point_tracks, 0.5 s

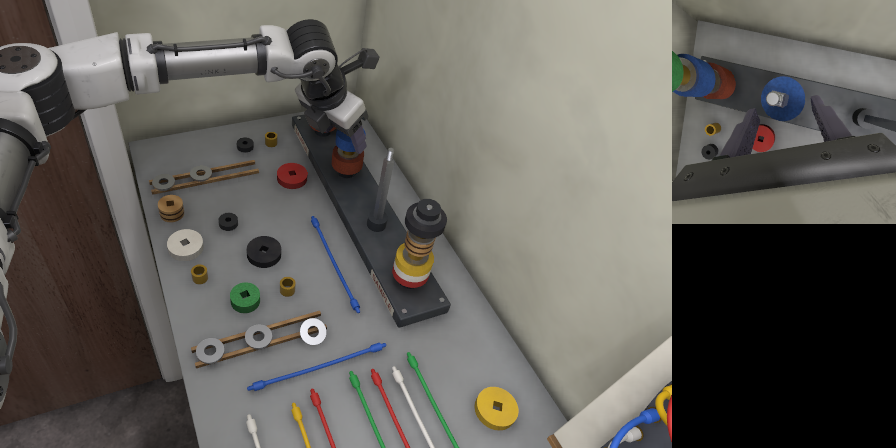R 14 -156 997, 22 39 89, 73 55 -42, 66. Base. Camera 1555, 8 -67 -74
0: (326.7, 93.3, 0.890)
1: (325.2, 122.3, 1.015)
2: (361.3, 145.9, 0.979)
base: (0.000, 0.000, 0.000)

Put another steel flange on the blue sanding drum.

0: (262.2, 96.2, 0.877)
1: (264.0, 129.2, 0.999)
2: (298.2, 149.0, 0.971)
